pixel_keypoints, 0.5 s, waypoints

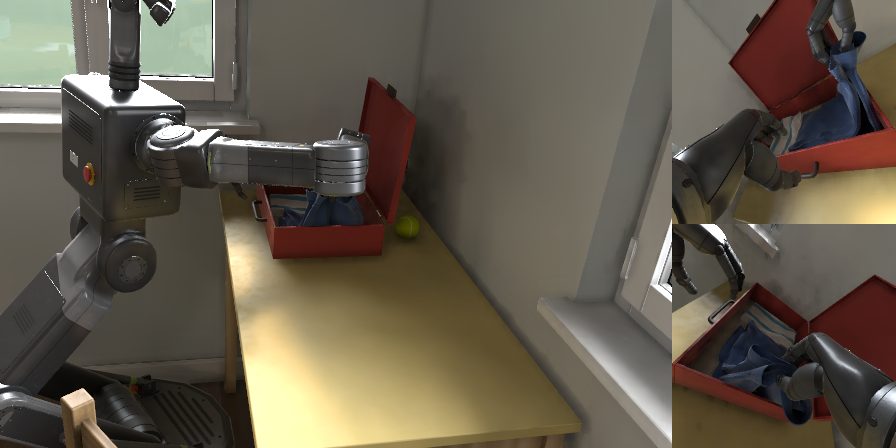R -8 -72 1676, -9 83 55, -11 -56 82, 0, tips 16 42 123, 22 58 126, 4 57 125, -12 52 122, -28 53 109. L -213 -94 1753, 28 74 61, -79 54 -30, 60, tips 15 -10 124, 21 -84 126, 4 -84 125, -13 -84 122, -28 -87 109. Base. Camera 818, 8 -90 -43

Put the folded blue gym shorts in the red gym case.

R488376606487443577486441574t501520491i498484494m501494497r500501500l500500500 L403391501408456501430435500m500500500r500500500l500500500 B500500500
